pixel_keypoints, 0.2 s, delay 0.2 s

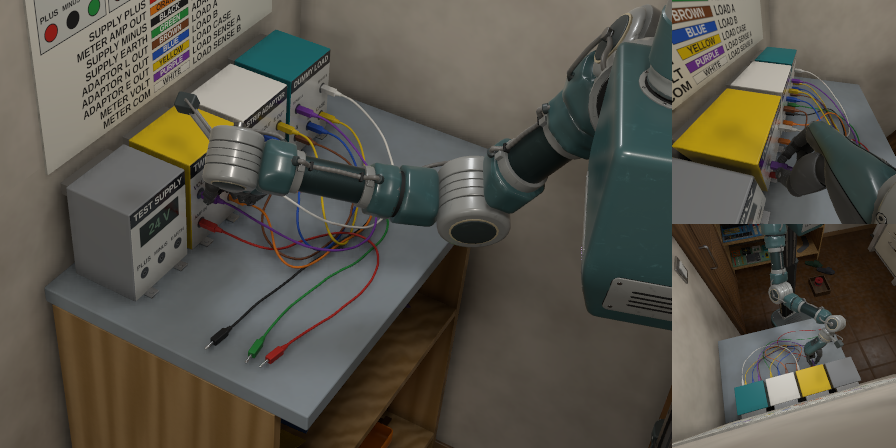R -178 -44 1609, -52 47 71, 59 -40 70, 0, tips 12 38 123, 16 57 126, 7 45 63, -10 43 56, -22 41 51. Base. Camera 1104, 6 -77 -63

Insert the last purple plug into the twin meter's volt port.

R407387500363454500372446500t506528486i506468483m500500500r500500500l501500501 B500500500
